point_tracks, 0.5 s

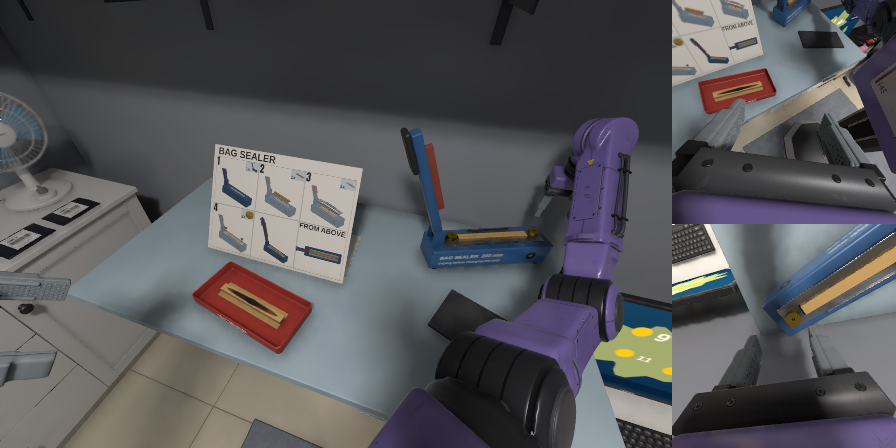R 545 -29 709, 12 65 75, -93 -20 32, 60. L -315 107 310, 69 22 69, 50 54 -68, 94. Base. Camera 1450, 0 -76 -65
0: (579.1, 173.9, 0.619)
1: (573.1, 214.5, 0.696)
2: (535.2, 208.4, 0.722)
10: (-162.8, 323.7, 0.228)
11: (34.4, 368.2, 0.271)
12: (54.7, 285.7, 0.349)
base: (0.000, 0.000, 0.000)

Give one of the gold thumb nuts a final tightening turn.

0: (603.8, 171.6, 0.551)
1: (598.8, 206.1, 0.637)
2: (555.4, 201.5, 0.668)
10: (-164.0, 324.4, 0.227)
11: (33.9, 368.7, 0.271)
12: (54.2, 285.9, 0.348)
